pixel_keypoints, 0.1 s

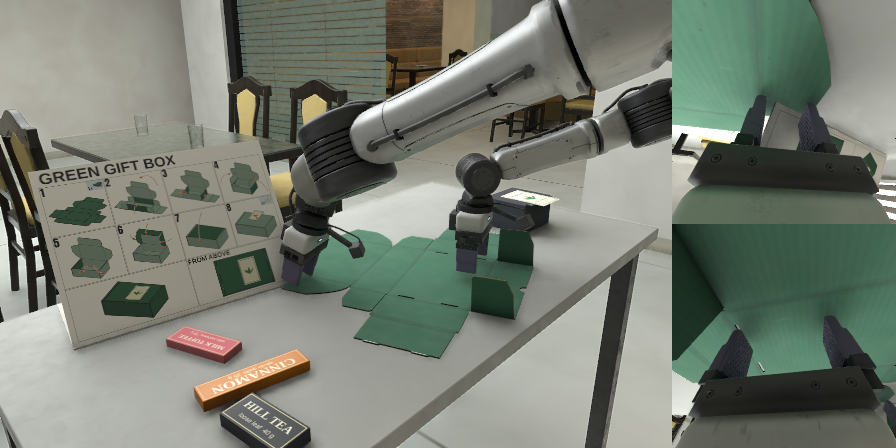R 278 67 1077, 3 94 33, -45 31 -84, 88. L -75 93 1041, -24 86 46, -47 31 -83, 42. Base. Camera 458, -3 -94 -33

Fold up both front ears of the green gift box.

R644455530644528514636546545 L475491500453578500470560500 B500500500
